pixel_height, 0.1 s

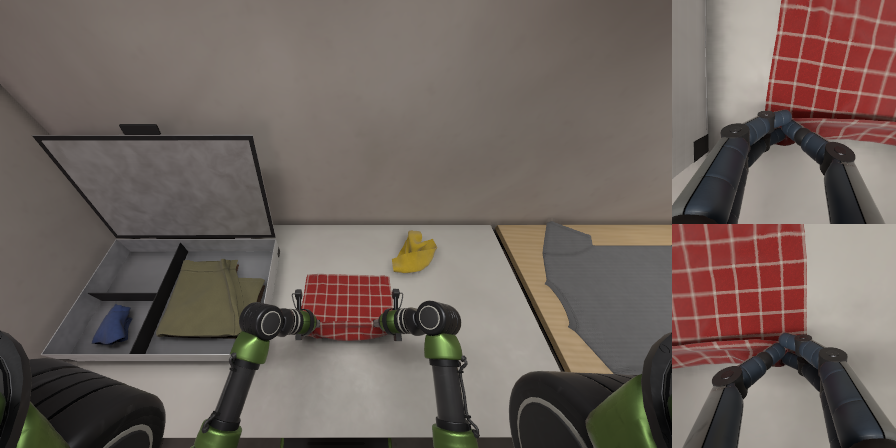R 158 792 235, 0 97 24, 100 0 0, 0, tips 0 -7 146, 12 3 147, -12 4 146. L -95 793 233, 0 97 24, 100 -1 1, 0, tips 0 6 145, 12 -1 146, -12 -4 147. Base. Head 0 52. Camera 882, 0 79 62, 100 0 0

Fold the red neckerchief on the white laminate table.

R387315107497500500500t500512494i500490495m500493497 L304315107497501501500t500490496i500505498m500510495
